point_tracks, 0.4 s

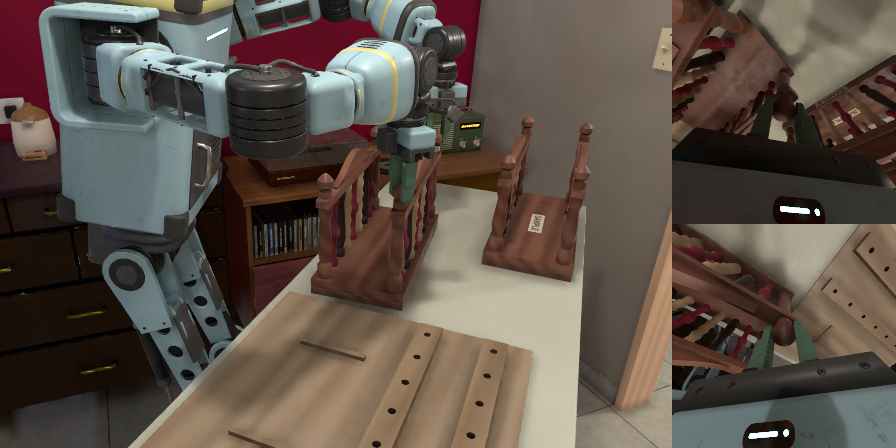R 113 -57 971, -2 91 42, 42 39 -82, 28. L 228 -197 1278, -1 91 42, 96 -10 25, 28. Base. Camera 585, 2 -91 -42
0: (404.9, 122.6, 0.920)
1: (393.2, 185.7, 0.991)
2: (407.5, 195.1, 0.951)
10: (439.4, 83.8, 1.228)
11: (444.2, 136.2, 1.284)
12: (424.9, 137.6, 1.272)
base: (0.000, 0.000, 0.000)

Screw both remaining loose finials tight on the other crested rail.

0: (404.6, 123.7, 0.921)
1: (402.2, 189.5, 0.980)
2: (397.9, 193.3, 0.964)
10: (439.7, 84.3, 1.228)
11: (438.9, 138.0, 1.274)
12: (431.0, 136.4, 1.285)
